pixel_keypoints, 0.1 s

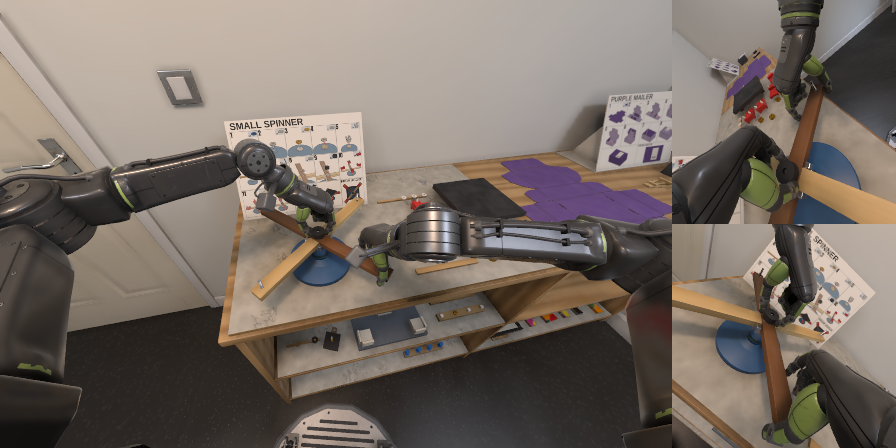R 79 91 505, 0 72 69, -33 -66 68, 50, tips 15 2 125, 15 91 126, 6 44 74, -10 40 66, -21 39 60. L -44 19 547, 0 72 69, -98 13 -13, 14, tips 16 -26 124, 15 -67 125, 7 -44 64, -10 -41 57, -21 -40 52. Base. Head 3 44. Camera 514, 0 -72 -69

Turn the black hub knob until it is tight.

R541502500540575505528542496t500500499i500500499m500500500r500500500l500500500 L478450502477509507485510493t502478493i504525491m500500499r499499499l500499499 B500500500
